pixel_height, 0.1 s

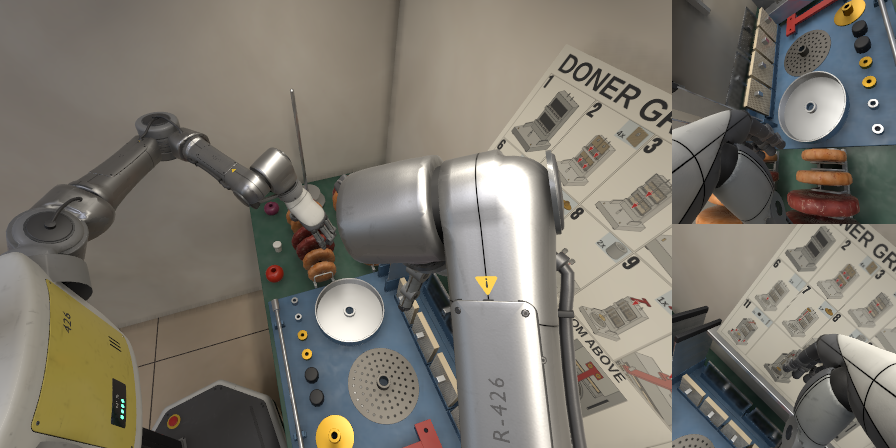R 126 388 233, 0 100 0, 88 0 47, 104, tips 9 -10 133, 25 112 135, 7 113 135, -11 113 131. L -106 692 578, -7 94 33, -78 -26 56, 104, tips 9 11 133, 25 -111 135, 6 -111 135, -11 -112 131. Base. Camera 899, -3 75 66, 100 4 0

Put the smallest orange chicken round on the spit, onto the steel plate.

R438278511500500500500t500500500m500500500r500500500 L309234200495485491499t501498501i500500500m500500500r500500500 B500500500
